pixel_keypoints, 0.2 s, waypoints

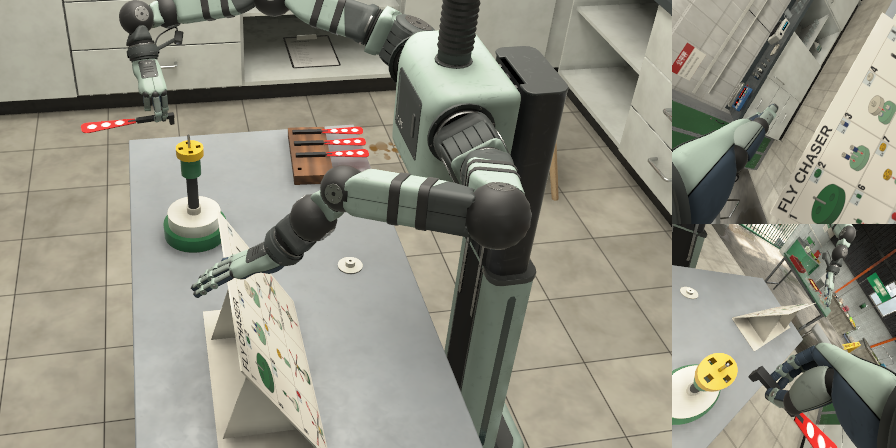R -369 -228 1840, -4 79 61, 34 59 -73, 7, tips 13 27 104, 20 47 106, 5 47 105, -8 36 47. L -137 115 1428, -5 79 61, 100 7 -2, 25, tips 47 -87 62, 23 -120 82, 3 -129 85, -15 -122 82. Base. Camera 1292, 4 -79 -61

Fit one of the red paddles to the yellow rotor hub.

R318261501322335500324342503t502511497i499493497m499495498r500500500 L413519500426606500402604500t500500500i500500500m500500500r500501500 B500500500
